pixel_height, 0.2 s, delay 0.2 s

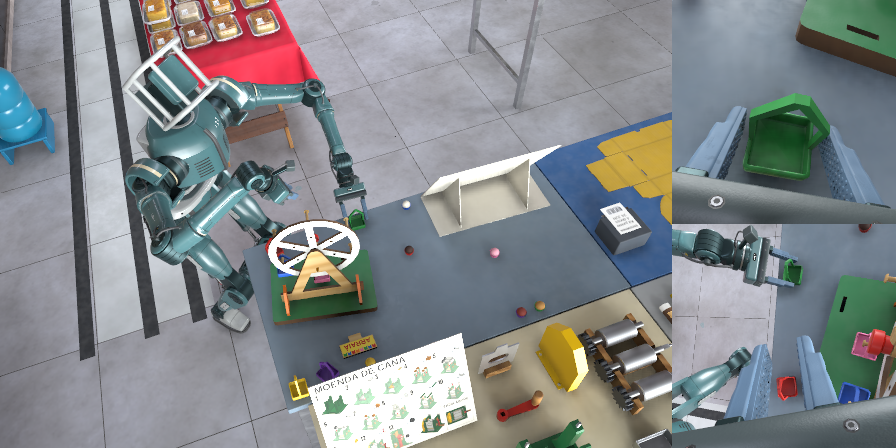R -245 1246 1081, 36 84 41, 56 16 -81, 22. L -70 1600 1243, 19 61 -77, -97 0 -24, 61. Base. Camera 1631, -7 79 61, 100 9 0

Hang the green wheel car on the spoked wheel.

L356218031500500500487
